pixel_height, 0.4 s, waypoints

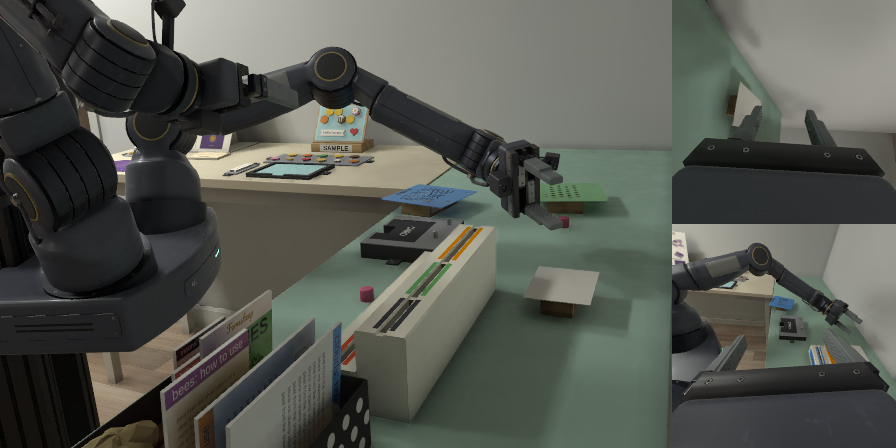R -115 92 829, 46 31 83, 89 -18 -43, 110. L 298 266 923, 24 14 -96, -9 -98 -17, 62. Base. Camera 390, -2 29 96, 100 7 0

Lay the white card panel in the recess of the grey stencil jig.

R249107298 L556245060500500500500 B500500500
